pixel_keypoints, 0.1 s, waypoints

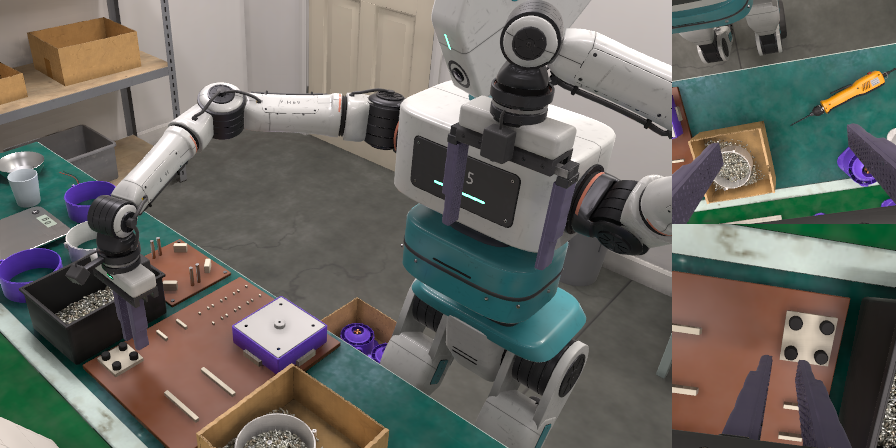R -364 205 1246, -2 84 55, -73 -38 56, 25. L 204 14 876, -3 84 54, 72 39 -57, 128. Base. Camera 928, 3 -84 -54

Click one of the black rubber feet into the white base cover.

R287596503303682502289664502 L673389500709551500611482500 B500500501
